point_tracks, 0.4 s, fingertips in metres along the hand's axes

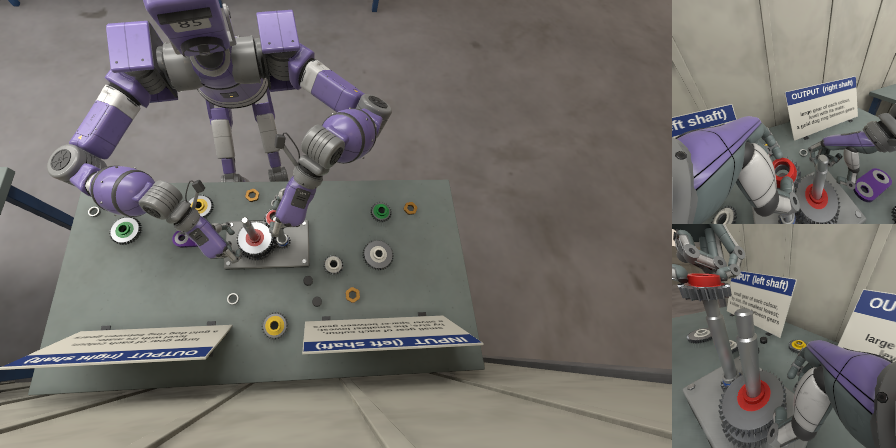R -271 51 872, 38 12 92, 42 86 -29, 28, tips 16 17 107, 16 77 107, 6 43 74, -10 40 66. L -151 -15 763, -53 26 81, 9 -93 36, 17, tips 17 -24 107, 17 -67 108, 7 -45 63, -10 -43 55. Base. Camera 944, 6 -35 -93
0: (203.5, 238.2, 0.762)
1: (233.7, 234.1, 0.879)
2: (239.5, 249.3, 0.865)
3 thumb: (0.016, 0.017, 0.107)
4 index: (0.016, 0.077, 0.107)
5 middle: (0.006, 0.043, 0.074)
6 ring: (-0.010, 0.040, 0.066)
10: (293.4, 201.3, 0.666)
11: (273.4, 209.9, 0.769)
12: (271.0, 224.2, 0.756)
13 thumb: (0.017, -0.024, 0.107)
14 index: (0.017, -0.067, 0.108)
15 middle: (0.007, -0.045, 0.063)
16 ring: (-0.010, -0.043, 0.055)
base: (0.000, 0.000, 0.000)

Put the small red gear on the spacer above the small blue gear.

0: (203.5, 238.2, 0.762)
1: (233.7, 234.0, 0.879)
2: (239.5, 249.3, 0.865)
4 index: (0.016, 0.076, 0.107)
10: (294.9, 210.2, 0.712)
11: (275.3, 219.9, 0.812)
12: (274.0, 227.9, 0.805)
13 thumb: (0.017, -0.036, 0.101)
14 index: (0.019, -0.054, 0.102)
15 middle: (0.007, -0.045, 0.064)
